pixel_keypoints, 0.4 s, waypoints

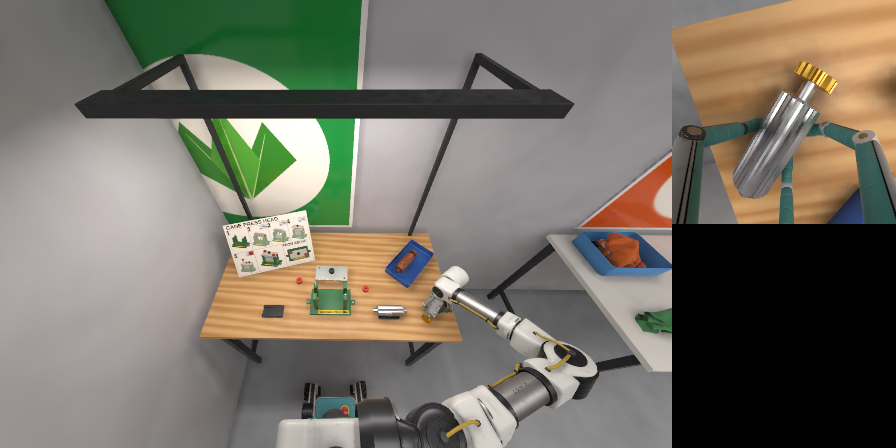R 469 405 1099, 1 66 75, -74 -50 45, 41, tips 0 -33 200, 18 15 198, -18 15 198. Base. Camera 1109, -1 -66 -75

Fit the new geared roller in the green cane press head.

R602605497598624501589616494t500518496i491491497m509491497 B500500500
